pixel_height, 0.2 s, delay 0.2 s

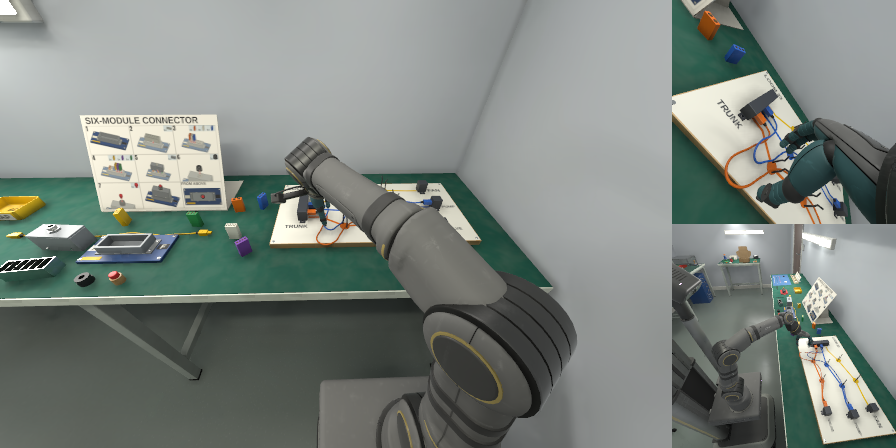R -30 355 444, 15 99 0, -3 0 100, 56, tips 12 5 104, 17 73 106, 3 74 105. Base. Camera 475, 0 66 75, 100 0 0

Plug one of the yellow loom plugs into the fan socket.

R324212119500500500499t500500500i500501500m500500500 B501508500
